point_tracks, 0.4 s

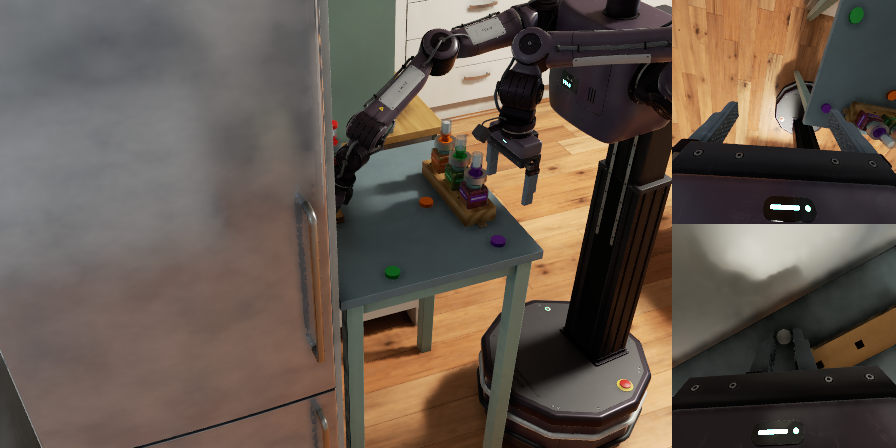R -44 -17 1936, -41 70 58, 9 -61 79, 21. L 348 -82 1520, 3 80 61, -42 -54 73, 110. Base. Camera 2058, -3 -80 -60
0: (337.1, 182.0, 1.866)
1: (317.2, 221.3, 1.920)
2: (318.8, 211.8, 1.952)
10: (514.6, 130.5, 1.448)
11: (489.4, 166.8, 1.568)
12: (527.7, 199.0, 1.473)
base: (0.000, 0.000, 0.000)

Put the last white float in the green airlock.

0: (337.5, 179.0, 1.860)
1: (317.6, 217.6, 1.917)
2: (319.0, 209.7, 1.944)
